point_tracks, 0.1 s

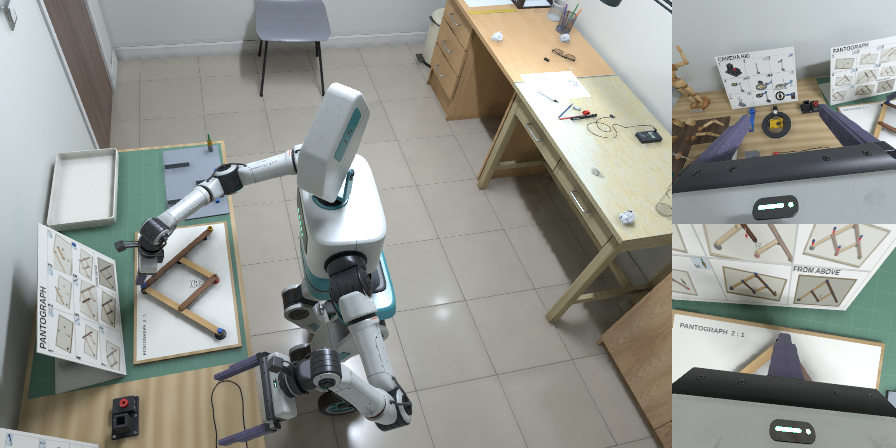R -622 180 1623, -41 62 67, -24 -78 58, 0. L -242 397 1106, -86 42 30, -20 -81 56, 128. Base. Camera 1510, 8 -61 -78
0: (145.3, 258.1, 1.543)
1: (139.0, 282.5, 1.617)
2: (138.9, 277.2, 1.629)
10: (268.4, 389.0, 1.070)
11: (220.3, 373.6, 1.147)
12: (225.5, 442.6, 1.065)
base: (0.000, 0.000, 0.000)

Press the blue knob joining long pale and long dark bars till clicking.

0: (145.6, 258.7, 1.546)
1: (139.2, 283.0, 1.620)
2: (139.1, 277.7, 1.631)
